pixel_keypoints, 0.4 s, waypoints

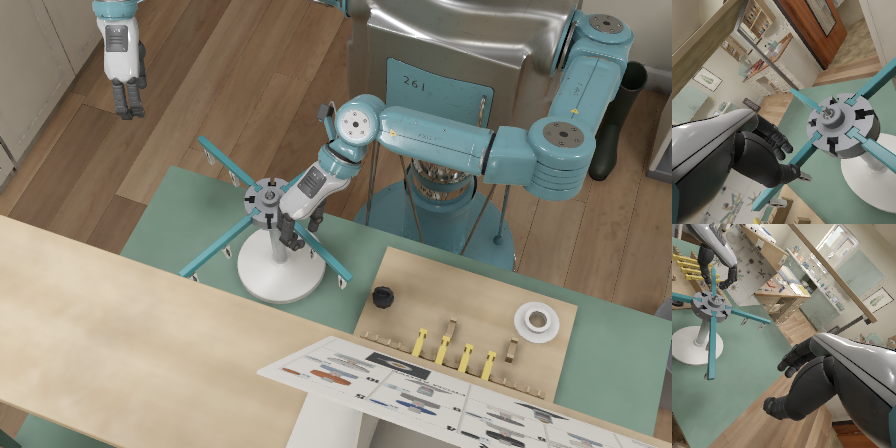R -319 -206 1368, 2 51 86, -4 86 -51, 44, tips 15 17 124, 22 76 125, 4 76 125. L -51 11 1347, 0 60 80, 76 -52 39, 19, tips 15 -30 125, 21 -64 125, 4 -64 126. Base. Camera 1400, -2 -51 -86

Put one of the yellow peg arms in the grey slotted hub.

R286232500t500499500i500500500m500500500 L497459466508522468485537471t500501500i500500500m500500500 B500500500
